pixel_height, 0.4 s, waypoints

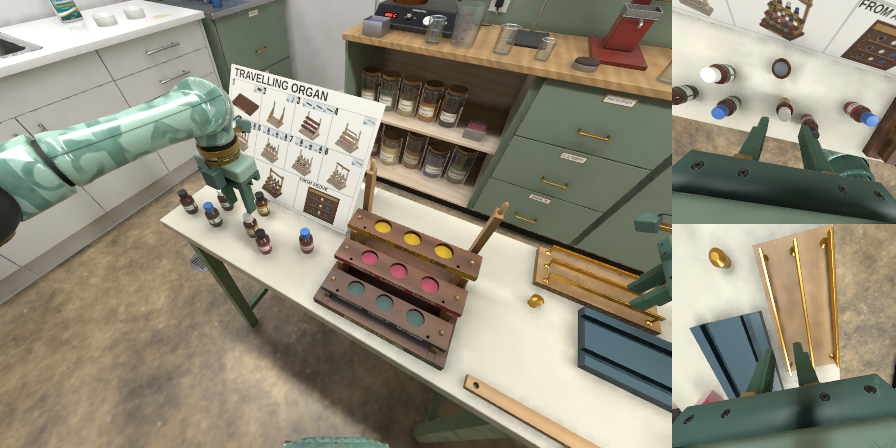R 543 445 209, 0 100 0, 50 0 87, 26. L -204 409 403, 0 100 0, 88 0 -48, 42. Base. Head 0 50. Camera 518, 0 77 64, 100 0 0

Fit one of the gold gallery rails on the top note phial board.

R626301044498501500500 L240202110500498500500 B500500500
